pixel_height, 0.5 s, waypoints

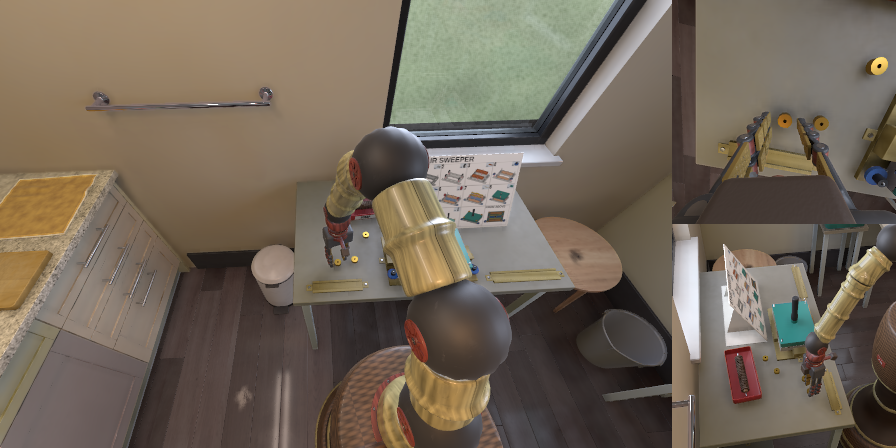R 8 903 525, 0 100 0, 95 0 32, 42. Base. Camera 950, 0 80 60, 100 0 0

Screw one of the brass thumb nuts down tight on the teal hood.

R337257047 B500500500
